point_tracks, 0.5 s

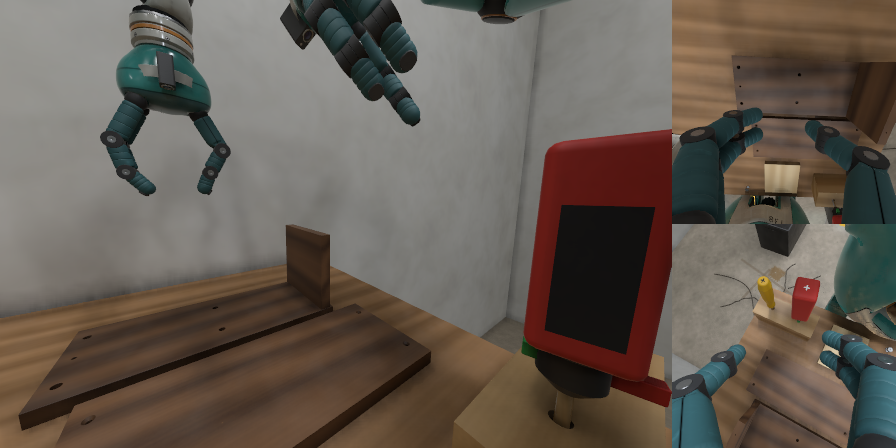R 50 -108 183, 51 85 -12, -45 14 -88, 79, tips 0 -49 146, 12 47 147, -12 46 147. L -204 -53 287, 0 99 14, 82 -8 56, 44, tips 0 31 145, 12 -30 147, -12 -30 146. Base. Camera 201, 0 -99 -14
0: (322.0, -14.9, 0.198)
1: (406.3, 109.0, 0.227)
2: (379.3, 60.8, 0.140)
3: (0.000, -0.049, 0.146)
4: (0.012, 0.047, 0.147)
5: (-0.012, 0.046, 0.147)
10: (166.4, 80.3, 0.270)
11: (204.4, 182.2, 0.304)
12: (143.4, 180.8, 0.269)
13: (0.000, 0.031, 0.145)
14: (0.012, -0.030, 0.147)
15: (-0.012, -0.030, 0.146)
base: (0.000, 0.000, 0.000)

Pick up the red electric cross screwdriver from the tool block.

0: (327.2, 136.8, 0.231)
1: (443.2, 197.2, 0.206)
2: (397.3, 200.7, 0.138)
3: (0.000, -0.046, 0.146)
4: (0.012, 0.044, 0.147)
5: (-0.012, 0.044, 0.147)
10: (166.4, 80.2, 0.270)
11: (204.4, 182.1, 0.304)
12: (143.5, 180.6, 0.269)
15: (-0.012, -0.029, 0.146)
